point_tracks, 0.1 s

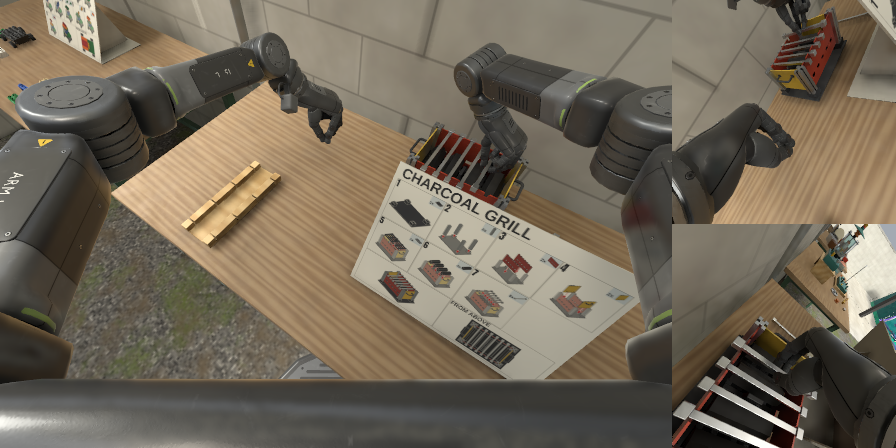R 358 -139 688, -2 54 84, 84 46 -28, 4, tips 16 35 125, 25 54 126, 6 53 126, -10 43 56, -22 42 51. L -23 -206 701, 1 52 85, -95 27 -16, 0, tips 14 -40 124, 23 -48 125, 6 -50 125, -10 -41 61, -22 -40 55. Base. Head 0 58. Camera 1456, 0 -53 -85
0: (517.3, 120.1, 0.587)
1: (484.6, 160.9, 0.691)
2: (494.7, 165.1, 0.685)
3: (0.016, 0.035, 0.125)
4: (0.025, 0.054, 0.126)
5: (0.006, 0.053, 0.126)
6: (-0.010, 0.043, 0.056)
7: (-0.022, 0.042, 0.051)
10: (323.4, 89.6, 0.599)
11: (321.3, 136.6, 0.700)
12: (329.4, 134.7, 0.703)
13: (0.014, -0.040, 0.124)
14: (0.023, -0.048, 0.125)
15: (0.006, -0.050, 0.125)
16: (-0.010, -0.041, 0.061)
17: (-0.022, -0.040, 0.055)
base: (0.000, 0.000, 0.000)
head: (0.001, 1.013)

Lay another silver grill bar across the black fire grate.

0: (515.2, 123.0, 0.593)
1: (483.9, 163.4, 0.697)
2: (492.3, 166.9, 0.692)
3: (0.017, 0.044, 0.122)
4: (0.023, 0.049, 0.124)
5: (0.006, 0.047, 0.123)
6: (-0.010, 0.042, 0.056)
10: (323.5, 89.6, 0.599)
11: (321.4, 136.6, 0.699)
12: (329.5, 134.8, 0.703)
13: (0.015, -0.044, 0.123)
14: (0.024, -0.050, 0.125)
15: (0.006, -0.048, 0.124)
17: (-0.021, -0.040, 0.055)
